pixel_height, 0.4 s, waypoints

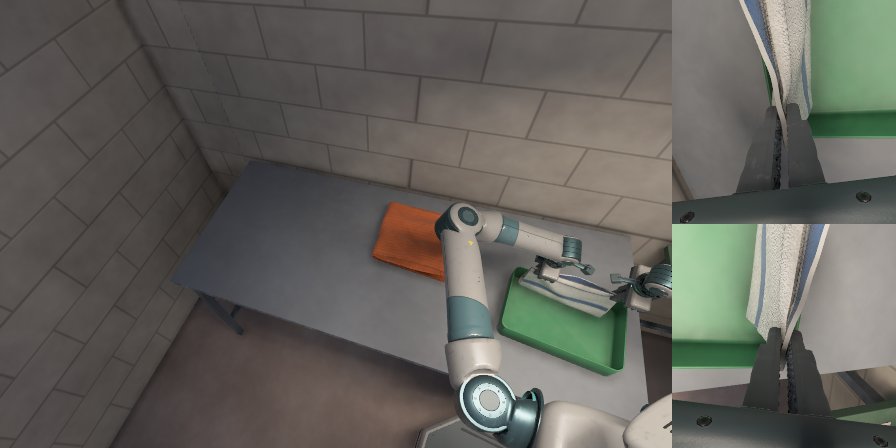R 809 1183 482, 12 96 24, 43 -27 86, 8. L 598 1184 588, 12 96 25, -43 28 -86, 7. Base. Camera 1342, -8 81 58, 100 10 0

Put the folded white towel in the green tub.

R599337078518500492498 L523309078517500491498 B500500500
